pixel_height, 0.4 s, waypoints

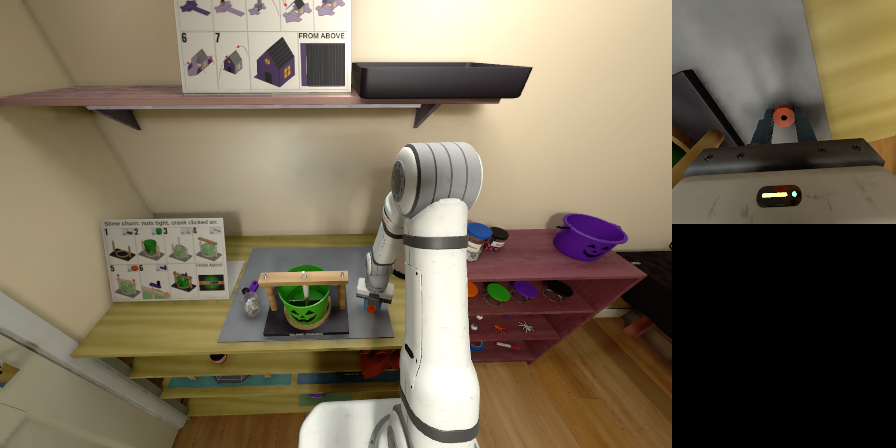R 124 702 436, 0 100 0, 97 0 -23, 29. Base. Camera 728, 0 61 79, 100 0 0

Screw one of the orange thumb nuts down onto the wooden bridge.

R369280174500487500496
